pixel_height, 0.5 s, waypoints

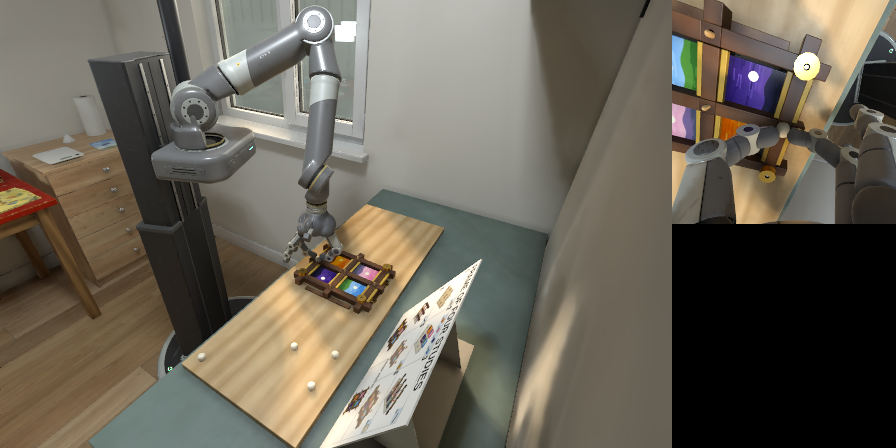R -51 671 856, 0 100 0, -95 0 31, 8, tips 0 -18 159, 30 95 176, 0 14 161, -30 94 176. Base. Camera 729, 0 54 84, 100 -1 0

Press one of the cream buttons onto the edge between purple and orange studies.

R317257057500501500509t500495500i500500500m500504500r500499501 B500500500
